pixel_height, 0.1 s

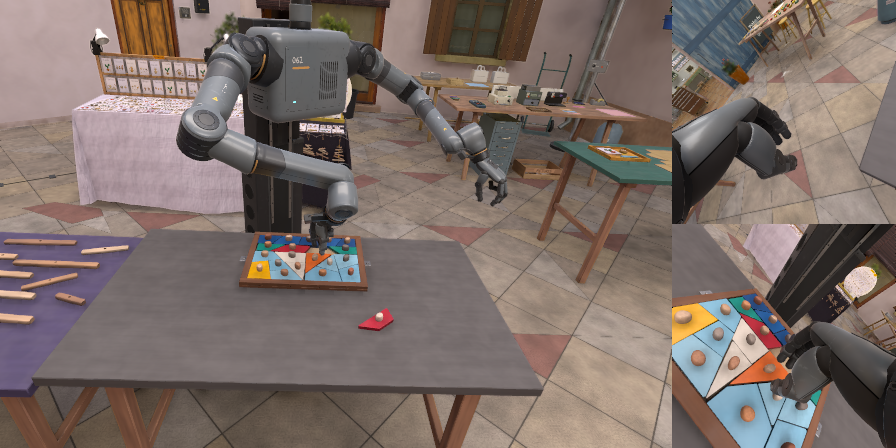R -11 595 923, -1 100 0, -34 0 94, 28, tips 17 25 124, 26 69 125, 6 69 125, -13 40 64. L 548 522 1156, 1 100 -1, -85 1 53, 27, tips 17 -25 123, 25 -68 125, 6 -69 125, -13 -40 67. Base. Camera 674, 3 49 87, 100 -6 0

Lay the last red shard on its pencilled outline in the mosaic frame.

R325249082500537500499t500500500i500500500m500500500r500501502 L486198151t500500500i500499500m500499500r500500499 B500500500
